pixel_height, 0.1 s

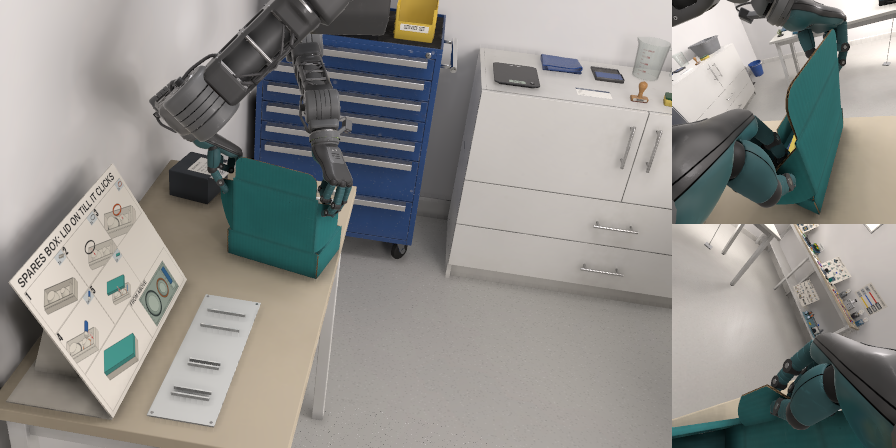R 54 845 1443, -20 97 -15, 53 -2 -85, 0, tips 18 40 123, 28 52 125, 5 52 124, -10 43 56. L -170 856 1526, 10 96 -24, -92 0 -38, 0, tips 17 -43 122, 23 -57 124, 6 -53 123, -10 -43 55. Base. Camera 1017, 4 52 85, 100 -9 0

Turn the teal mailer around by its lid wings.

R324208171501482500500t501528486i492485493m500491495r500500500 L229187161500517500500t501478489i497512495m500506497r500500500 B500500500
